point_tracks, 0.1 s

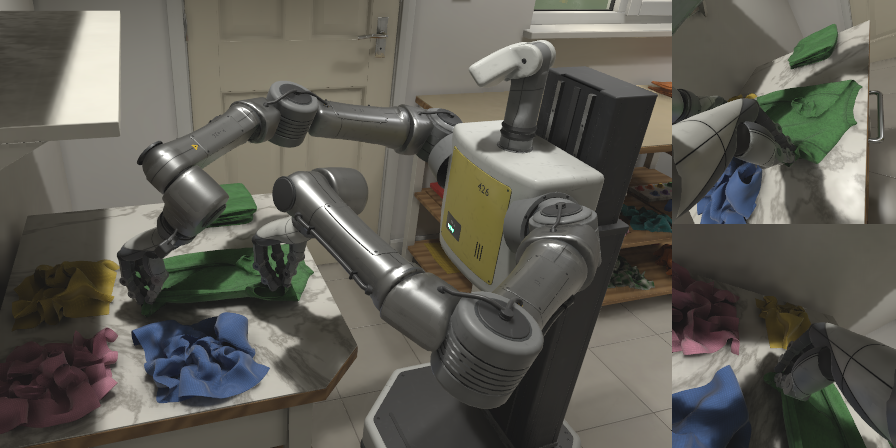R -327 126 1017, -4 87 48, -93 -21 31, 0, tips 18 46 131, 24 61 134, 7 63 134, -11 60 131. L -95 95 1040, -5 87 49, 87 28 -41, 0, tips 17 -43 136, 25 -56 136, 6 -55 135, -11 -51 132. Base. Camera 1457, 5 -87 -49
0: (138.5, 235.6, 0.959)
1: (151.8, 296.7, 1.014)
2: (142.3, 293.9, 1.020)
3: (0.018, 0.046, 0.131)
4: (0.024, 0.061, 0.134)
5: (0.007, 0.063, 0.134)
6: (-0.011, 0.060, 0.131)
10: (281.7, 217.3, 0.981)
11: (286.1, 278.3, 1.036)
12: (276.7, 274.8, 1.044)
13: (0.017, -0.043, 0.136)
14: (0.025, -0.056, 0.136)
15: (0.006, -0.055, 0.135)
16: (-0.011, -0.051, 0.132)
base: (0.000, 0.000, 0.000)

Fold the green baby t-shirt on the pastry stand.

0: (137.0, 233.2, 0.965)
1: (150.9, 294.1, 1.019)
2: (141.3, 291.5, 1.025)
3: (0.018, 0.054, 0.128)
4: (0.023, 0.055, 0.132)
5: (0.007, 0.060, 0.133)
6: (-0.011, 0.061, 0.131)
10: (279.9, 210.9, 0.992)
11: (284.4, 271.6, 1.047)
12: (275.1, 268.1, 1.055)
13: (0.020, -0.066, 0.127)
14: (0.022, -0.043, 0.131)
15: (0.006, -0.050, 0.132)
